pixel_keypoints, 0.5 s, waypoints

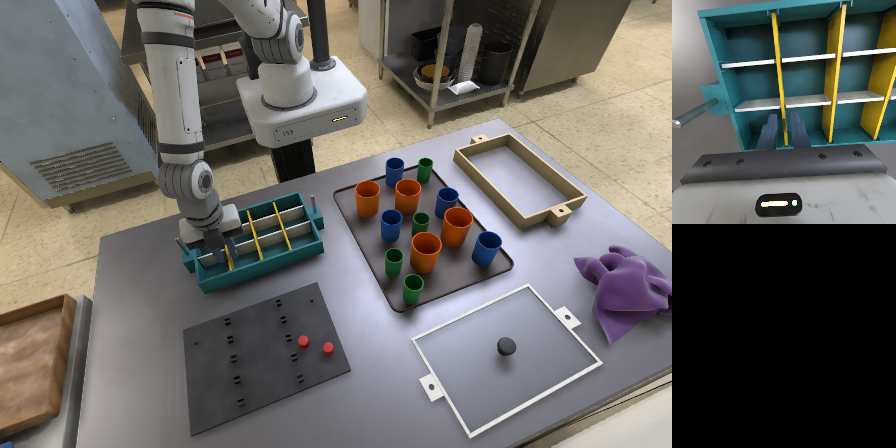R -242 67 755, 7 64 76, 93 -31 18, 18. Base. Camera 649, -7 -64 -76

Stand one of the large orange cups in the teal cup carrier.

R402421435399505421436469464 B500500500
